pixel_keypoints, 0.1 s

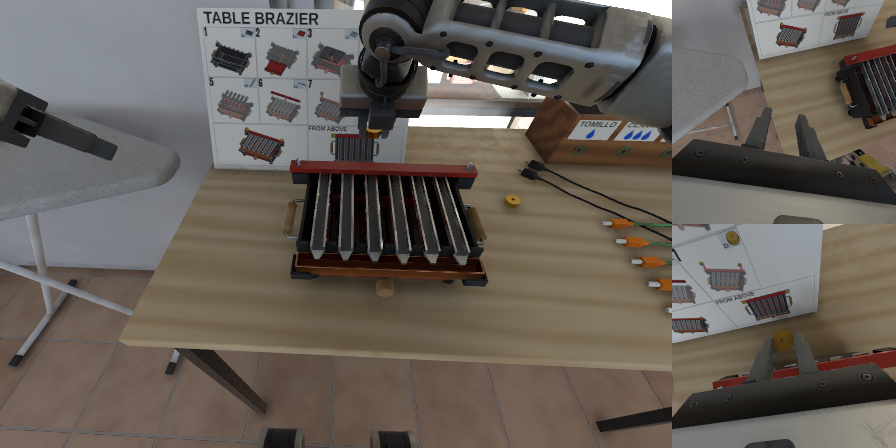R 63 -158 481, 2 20 98, 100 3 -3, 27. L -295 -98 347, 30 17 94, 86 39 -34, 34. Base. Head 1 49. Camera 406, 0 -66 -75

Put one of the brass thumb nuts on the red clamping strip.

R509287456496361466518362467 L117281497270388498245368498 B500500500 E500500
